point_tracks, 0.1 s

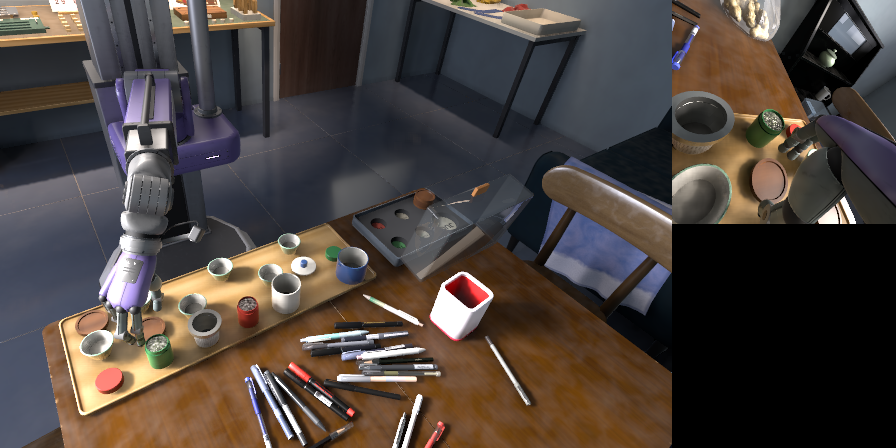R -342 177 741, -10 76 64, -16 62 -76, 60, tips 15 10 122, 24 85 123, 7 85 123, -8 32 79, -18 32 71. Base. Camera 682, 10 -76 -64
0: (131.1, 275.9, 0.664)
1: (156.3, 303.8, 0.772)
2: (133.6, 339.7, 0.710)
3: (0.015, 0.010, 0.122)
4: (0.024, 0.085, 0.123)
5: (0.007, 0.085, 0.123)
6: (-0.008, 0.032, 0.079)
7: (-0.018, 0.032, 0.071)
base: (0.000, 0.000, 0.000)

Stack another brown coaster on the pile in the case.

0: (132.9, 281.1, 0.673)
1: (157.6, 308.0, 0.780)
2: (135.3, 343.7, 0.719)
3: (0.014, 0.010, 0.122)
4: (0.024, 0.083, 0.123)
5: (0.007, 0.084, 0.123)
6: (-0.008, 0.031, 0.078)
